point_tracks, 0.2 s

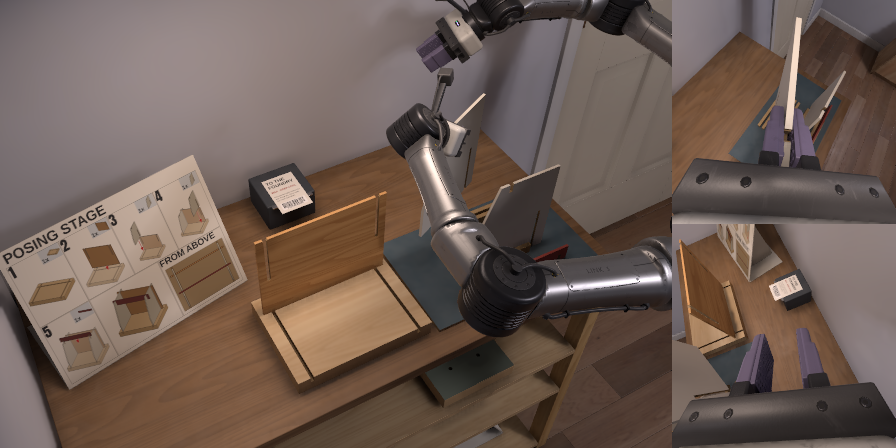R 189 -342 1566, -80 53 29, -23 -71 66, 28. L 218 -167 1416, 50 -9 86, 80 43 -42, 6. Base. Camera 1293, -1 -68 -73
0: (476.6, 21.2, 1.532)
1: (430.8, 63.4, 1.550)
2: (423.4, 50.2, 1.582)
10: (426.7, 132.0, 1.313)
11: (458.1, 135.7, 1.411)
12: (446.0, 130.4, 1.422)
base: (0.000, 0.000, 0.000)

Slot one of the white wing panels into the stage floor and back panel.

0: (476.6, 21.1, 1.532)
1: (430.7, 63.3, 1.550)
2: (423.3, 50.1, 1.582)
10: (421.4, 123.3, 1.267)
11: (445.7, 123.6, 1.373)
12: (435.3, 120.4, 1.379)
